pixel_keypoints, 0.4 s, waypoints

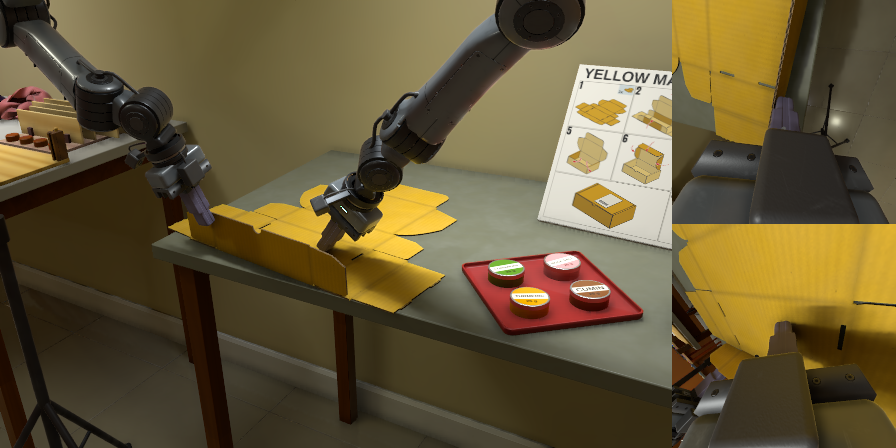R -16 33 1201, -42 61 67, 66 71 -24, 0. L -232 -11 1198, 36 80 48, -58 59 -56, 0. Base. Camera 532, -5 -91 -41

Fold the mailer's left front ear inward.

R518468503485526503495541501 L297430515319528505343498522 B500500500
